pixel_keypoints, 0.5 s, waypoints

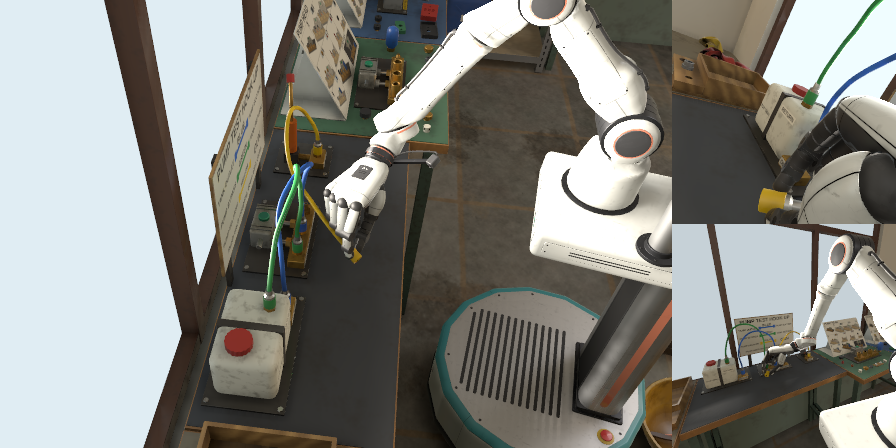R 42 53 1381, -12 93 34, -59 20 -78, 2, tips 18 52 176, 24 89 177, 9 63 89, -14 61 79, -31 59 73. Camera 1115, 4 -69 -72

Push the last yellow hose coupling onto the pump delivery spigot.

R527427534502491534501495537t505525491i503476491m500500500r500500500l501500500
